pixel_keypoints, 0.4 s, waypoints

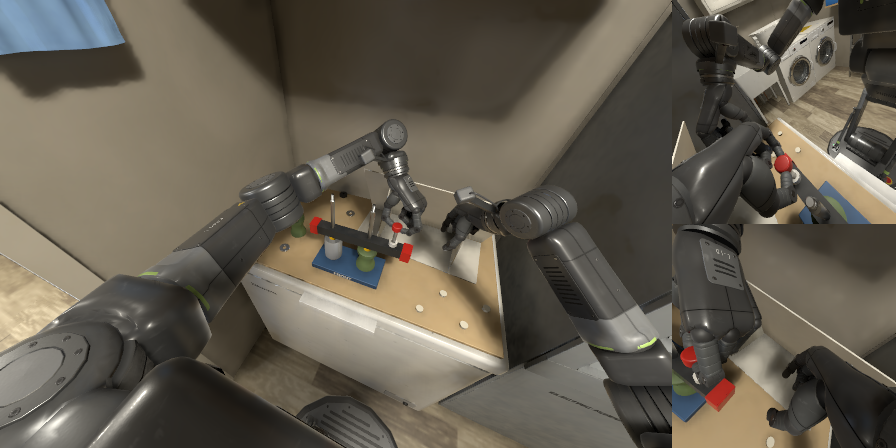R 279 32 568, -25 65 72, 24 -67 70, 31, tips 16 15 124, 15 79 125, 6 43 74, -10 40 66, -22 39 59. L 153 17 564, -17 83 53, -72 -47 51, 11, tips 17 -29 107, 18 -64 108, 7 -45 63, -10 -43 56, -22 -41 51. Base. Head 23 44. Camera 1481, 0 -72 -70

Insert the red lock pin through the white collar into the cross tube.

R642467500609531495607505504t501500500i500500500m500500500l500500500 L575447512555509506561515516t500494497i502510495m500500500r500500500l501500500 B500500500
